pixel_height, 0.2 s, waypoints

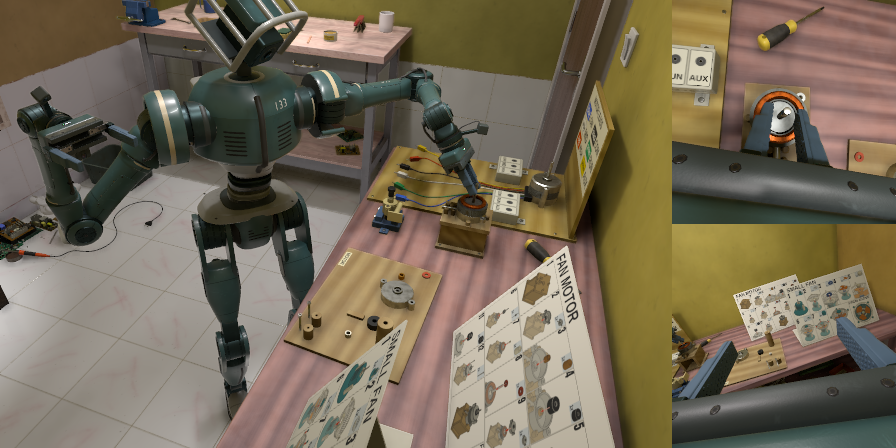R -427 424 826, 84 7 -53, -53 2 -85, 110. L 376 633 1081, 52 80 -29, -48 -1 -88, 24. Base. Camera 804, 2 57 82, 100 -3 0

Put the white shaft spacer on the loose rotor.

R104151380 L455191179500515500500 B500500500
